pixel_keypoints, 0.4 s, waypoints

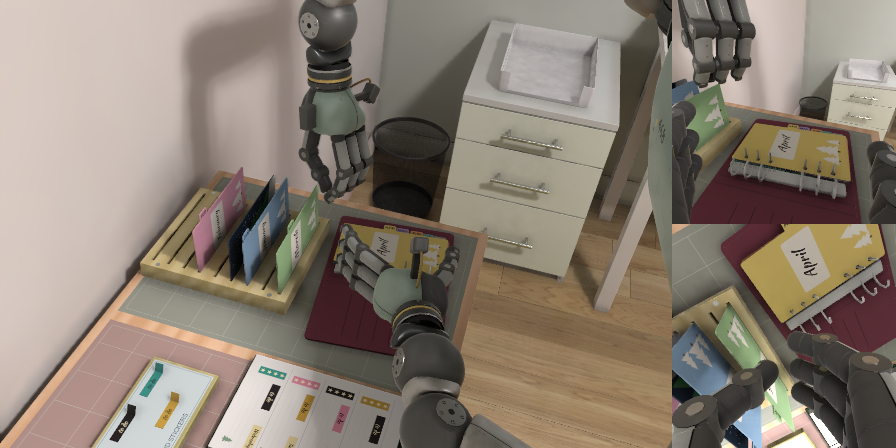R -5 -58 1028, 3 88 47, 78 28 -56, 8, tips 0 -13 144, 23 12 147, 0 12 147, -23 12 147. L 86 38 966, -6 -51 86, 99 8 12, 126, tips 0 76 145, 23 -74 147, 0 -74 147, -23 -74 147. Base. Camera 747, 6 -77 -63

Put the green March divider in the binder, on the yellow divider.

R468353457457457474474463483t500500500i500500500m500500500r500500500 L575620500 B500500500
